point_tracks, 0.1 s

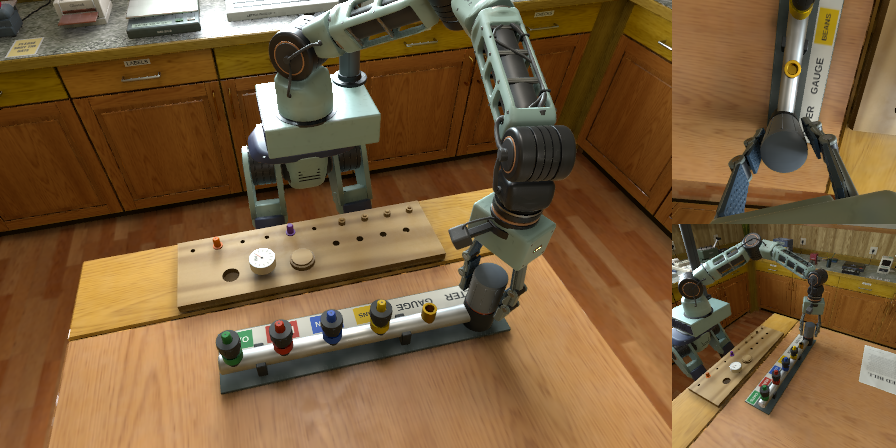R 244 113 744, 2 70 71, -58 -57 58, 62. Base. Camera 694, -2 -70 -71
0: (502.3, 242.7, 0.659)
1: (504.3, 309.2, 0.720)
2: (465.7, 275.9, 0.768)
base: (0.000, 0.000, 0.000)

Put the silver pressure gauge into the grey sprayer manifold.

0: (503.8, 238.4, 0.652)
1: (505.7, 305.9, 0.714)
2: (466.7, 272.6, 0.762)
